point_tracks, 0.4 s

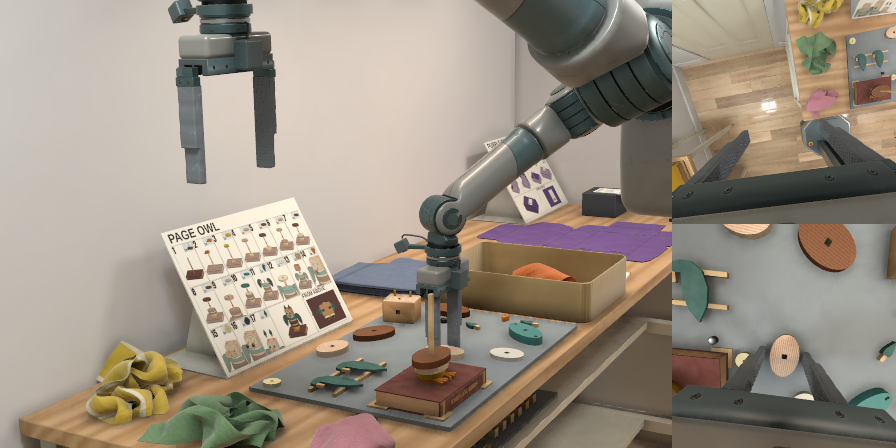R 208 237 2033, 3 98 20, 56 -19 81, 68. L -132 -74 1342, 3 98 20, 55 -19 81, 128. Base. Camera 680, -3 -98 -20
0: (442.5, 285.7, 2.009)
1: (432.1, 352.4, 1.998)
2: (453.9, 339.6, 2.069)
10: (226.6, 69.7, 1.318)
11: (266.6, 157.0, 1.402)
12: (192.8, 173.4, 1.282)
base: (0.000, 0.000, 0.000)

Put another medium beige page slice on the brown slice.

0: (443.1, 288.5, 2.009)
1: (437.5, 352.2, 2.015)
2: (449.4, 345.1, 2.054)
10: (226.8, 69.6, 1.318)
11: (266.7, 157.0, 1.402)
12: (192.9, 173.3, 1.282)
